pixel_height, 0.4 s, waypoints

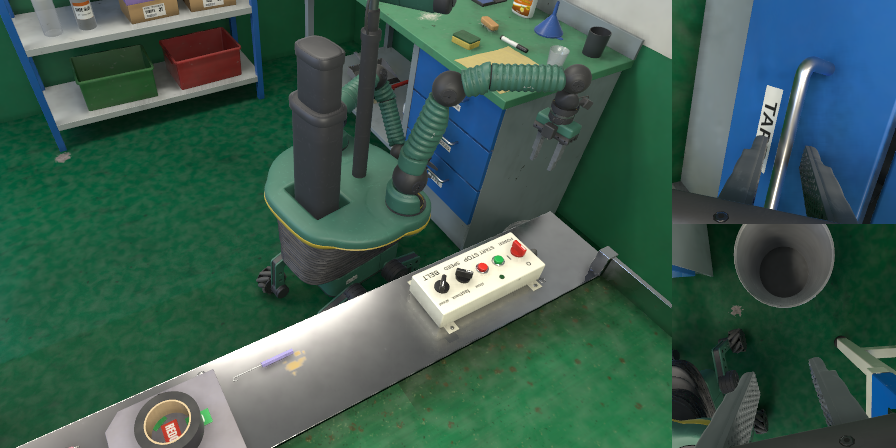R 626 926 1172, 0 100 0, 62 0 -78, 49. L 466 1461 1752, 65 67 36, 59 -74 32, 33. Base. Camera 1567, 2 72 70, 100 -3 0

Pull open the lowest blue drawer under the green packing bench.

R542159641 L431171105500500500467
